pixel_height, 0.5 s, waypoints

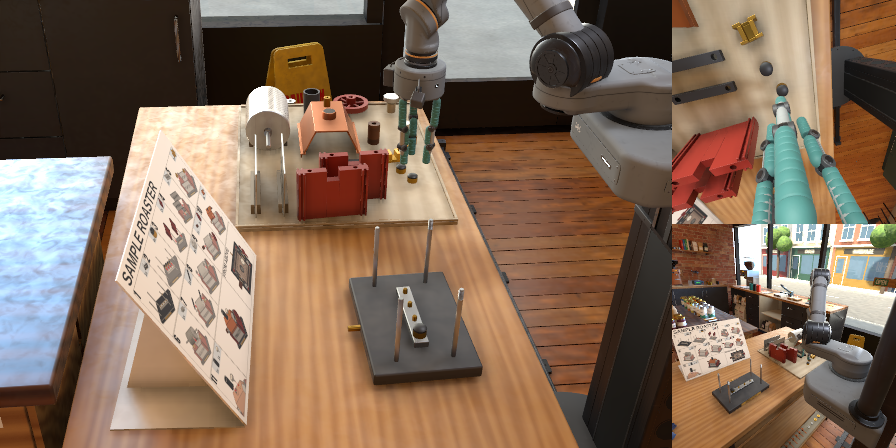R 177 790 1495, 0 100 -1, 81 0 58, 38. Base. Camera 877, 1 54 84, 100 -2 0

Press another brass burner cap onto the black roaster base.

R412157066501500500500
